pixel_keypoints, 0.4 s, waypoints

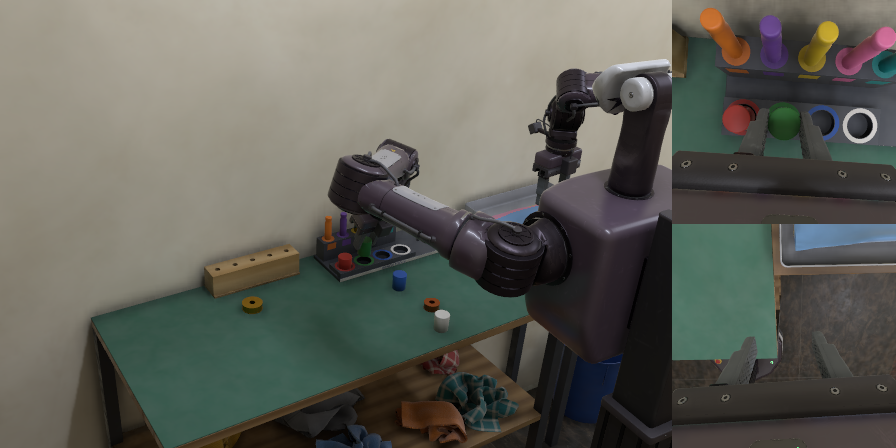R 506 -63 1893, -3 87 49, 82 -26 52, 60. L 69 42 1910, -25 61 75, 86 -22 47, 32. Base. Camera 1038, 4 -87 -49

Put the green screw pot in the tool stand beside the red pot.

R721389500 L542485503535528502520535504 B500500500
